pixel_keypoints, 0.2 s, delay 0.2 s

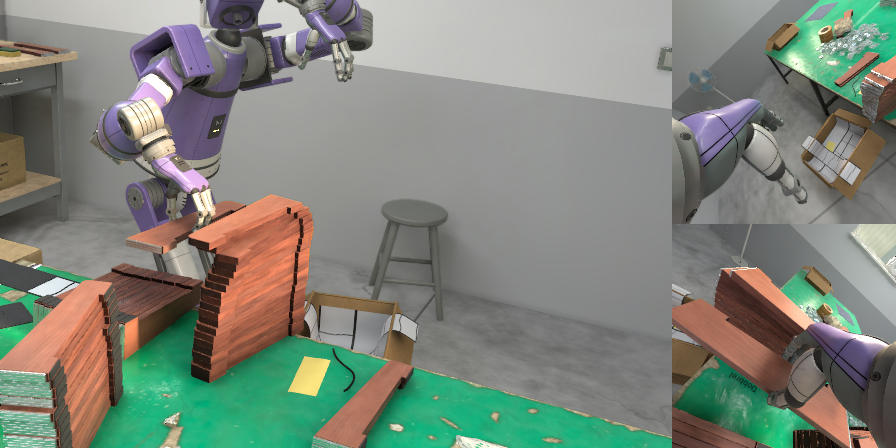R -290 -3 1594, -8 94 32, 92 19 -34, 52, tips 15 10 124, 21 77 125, 3 77 125, -12 77 122. L -34 -370 1946, -14 91 38, -82 -32 46, 96, tips 15 12 123, 21 -106 124, 4 -106 125, -13 -107 122. Camera 1584, 7 -94 -34

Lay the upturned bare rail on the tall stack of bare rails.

R365348485350434484376442487t500538491i500479495m500488497r501493499 L492195500
